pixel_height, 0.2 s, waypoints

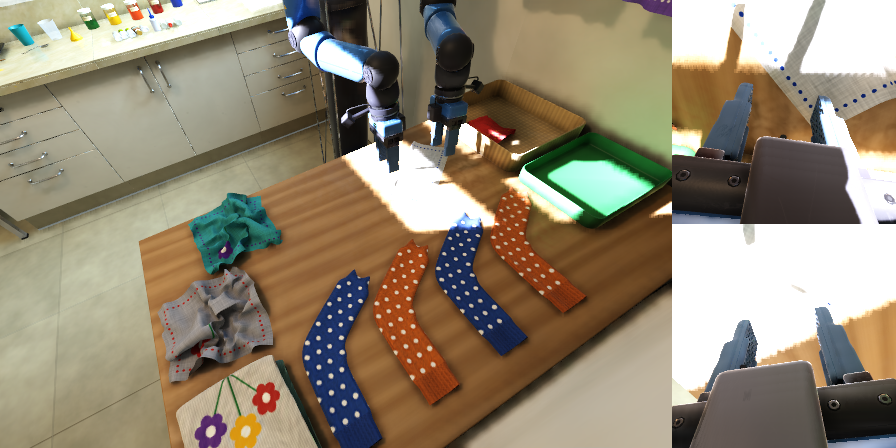R 90 539 644, 9 98 -15, 29 -17 -94, 54. L 239 538 691, 2 98 -18, -29 18 94, 54. Base. Camera 601, -7 77 63, 100 8 0

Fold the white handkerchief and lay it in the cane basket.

R389158061504516500500 L444148062504516501500 B500500500
